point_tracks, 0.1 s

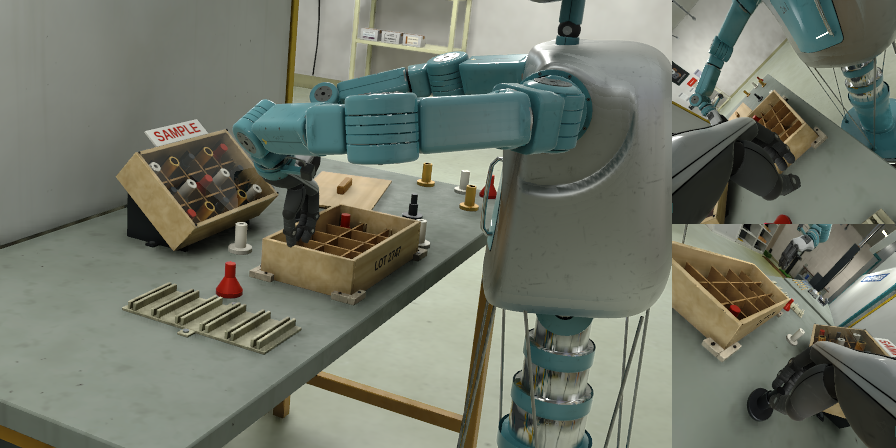R -75 -63 2045, -10 96 26, -46 19 -87, 6, tips 15 37 124, 23 58 125, 6 58 125. L -65 20 1556, -8 95 30, -46 24 -85, 15, tips 15 -31 125, 23 -62 125, 7 -62 125. Base. Camera 628, 8 -95 -30
0: (305.8, 140.0, 2.013)
1: (303.5, 193.2, 2.056)
2: (297.6, 195.1, 2.033)
3: (0.015, 0.037, 0.124)
4: (0.023, 0.058, 0.125)
5: (0.006, 0.058, 0.125)
10: (300.9, 165.0, 1.520)
11: (290.6, 237.7, 1.541)
12: (301.3, 232.4, 1.571)
13: (0.015, -0.031, 0.125)
14: (0.023, -0.062, 0.125)
15: (0.007, -0.062, 0.125)
base: (0.000, 0.000, 0.000)

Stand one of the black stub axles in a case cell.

0: (306.7, 135.0, 1.997)
1: (303.8, 188.9, 2.037)
2: (298.9, 190.3, 2.020)
3: (0.016, 0.052, 0.119)
4: (0.022, 0.050, 0.122)
5: (0.005, 0.052, 0.122)
10: (301.0, 165.0, 1.519)
11: (290.7, 237.7, 1.541)
12: (301.5, 232.4, 1.571)
